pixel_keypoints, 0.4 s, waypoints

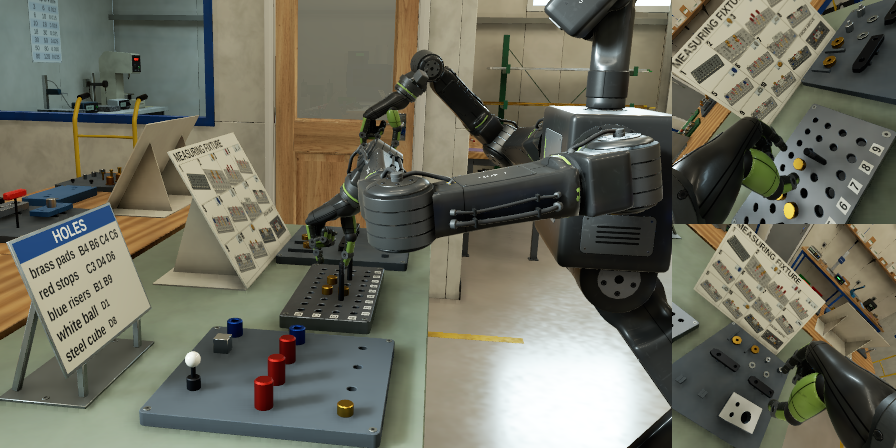R 102 -179 1579, -2 98 22, -100 -4 6, 28, tips 15 17 124, 15 76 125, 6 44 75, -10 40 66, -21 39 60. L -8 67 1255, -2 97 22, 84 14 -52, 23, tips 15 -21 124, 16 -73 126, 7 -44 67, -10 -41 60, -22 -40 55. Base. Camera 399, 2 -97 -22

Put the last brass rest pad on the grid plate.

R544310500554387500531386500t499500500i500500500m500500500r500500499l500500500 L498427438507530436485523442t500500500i500500500m500500506r500500505l501501504 B500500500
